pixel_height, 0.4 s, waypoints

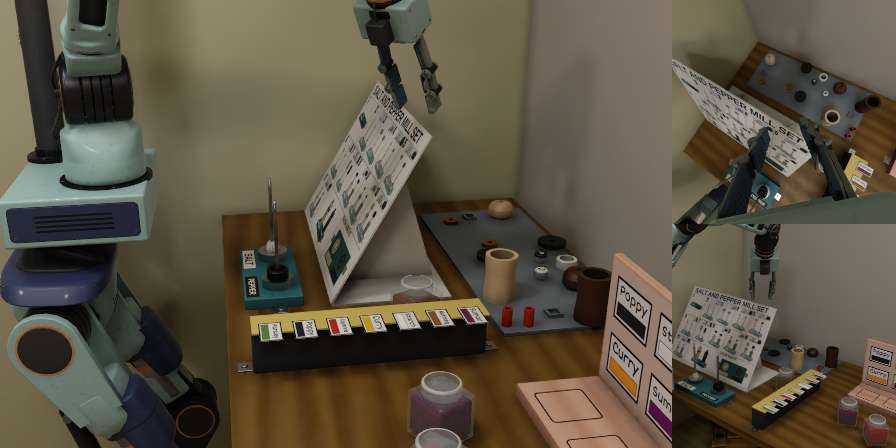R 124 267 1248, 28 89 36, 79 0 -61, 52. Base. Camera 599, 0 36 93, 100 1 0

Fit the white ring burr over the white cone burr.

R493123280501536497500
